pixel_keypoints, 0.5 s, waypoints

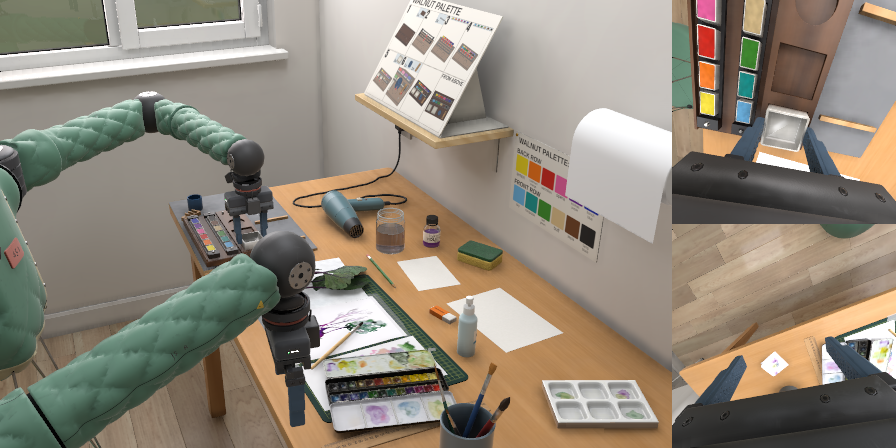R -68 241 1052, 2 90 43, -24 -41 88, 110. L -212 30 1823, 2 91 42, 92 -18 35, 53. Base. Camera 857, -2 -90 -43

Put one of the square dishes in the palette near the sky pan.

R449642500 L412455502431515503399524501 B500500500
